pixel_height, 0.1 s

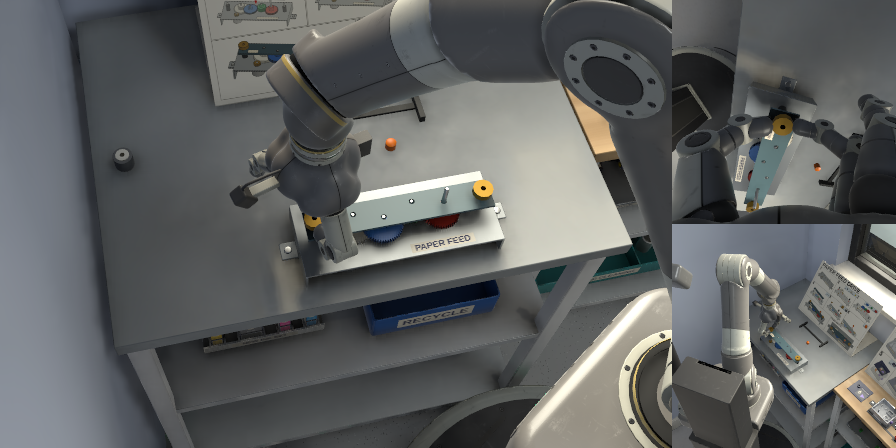R 7 938 525, -1 100 3, -46 -3 89, 22, tips 0 -25 157, 30 101 174, 0 20 160, -30 106 172. Base. Camera 1004, 3 87 49, 100 -4 0

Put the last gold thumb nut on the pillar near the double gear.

R313220066500519501485t500505498i500501499m500491497r500506496 B500500500
